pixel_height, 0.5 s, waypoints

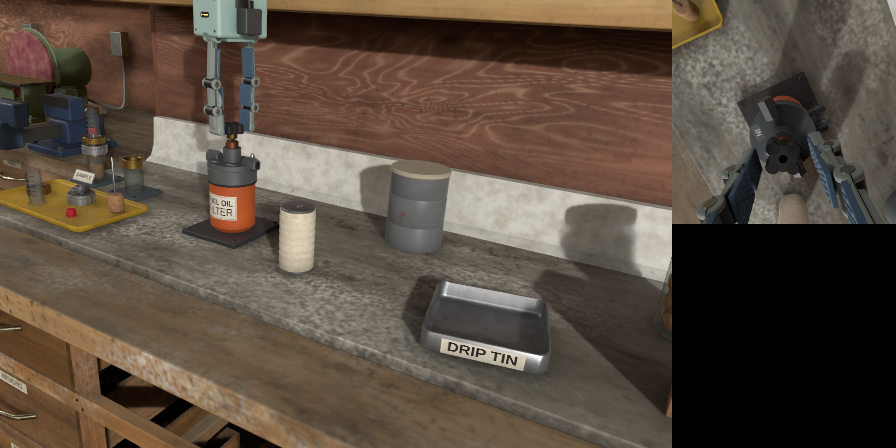R -156 154 864, 0 100 0, 64 0 77, 48. Base. Camera 342, 2 35 94, 100 -6 0

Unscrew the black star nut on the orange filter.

R231119187500627500500
